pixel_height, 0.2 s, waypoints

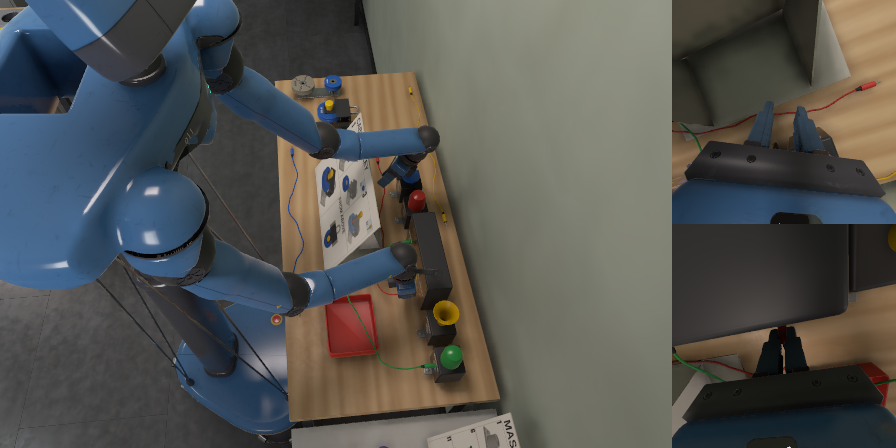R 200 1319 597, 16 99 2, 7 1 -100, 10. L 155 1263 966, -46 89 4, 42 18 89, 30. Base. Camera 1379, 0 85 53, 100 0 0

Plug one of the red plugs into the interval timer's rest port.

R405292055500498500490 L384178116 B500500500
